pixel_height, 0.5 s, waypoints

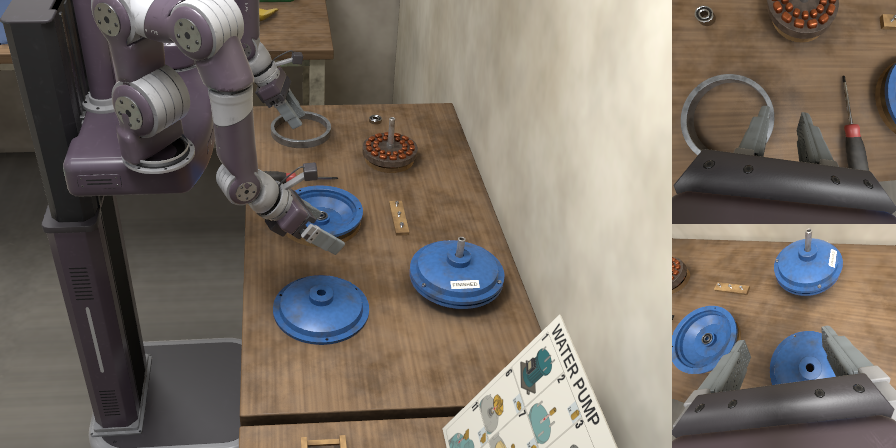R -3 912 1162, 65 70 30, 43 0 -90, 94. L -77 984 1706, 54 84 -5, -12 1 -99, 38. Base. Camera 1080, 1 61 79, 100 -2 0

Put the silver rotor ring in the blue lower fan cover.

R323229168500500500500 L287096069500447488500 B500500500
